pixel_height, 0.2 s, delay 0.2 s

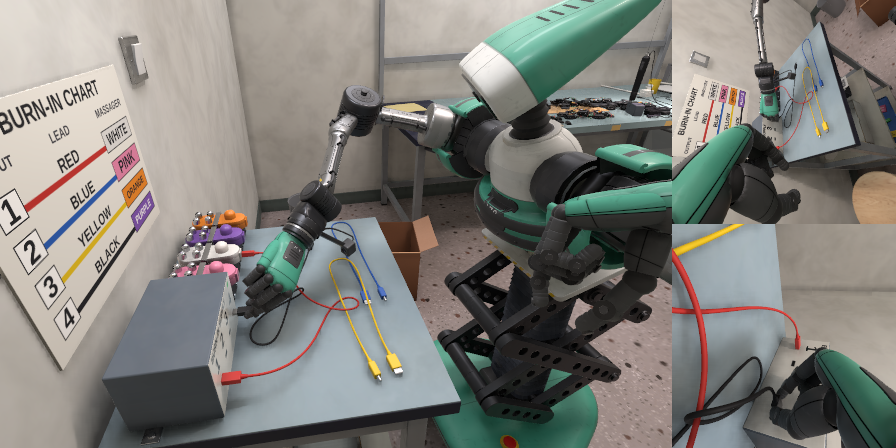R -165 437 492, -75 65 -11, 12 -3 -99, 3, tips 15 35 125, 16 61 127, 7 44 66, -10 42 59, -22 40 54. L 200 245 261, -36 91 -22, 56 1 -83, 14, tips 15 -27 124, 15 -68 126, 6 -44 74, -10 -41 66, -22 -39 60. Base. Camera 489, -2 49 87, 100 4 0

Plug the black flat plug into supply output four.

R250305051500500501497t502513496i501488496m500501500r500501498l501500500 L563305244500500500499t500500500i500500500m500500500r500500499l500500500 B500500500
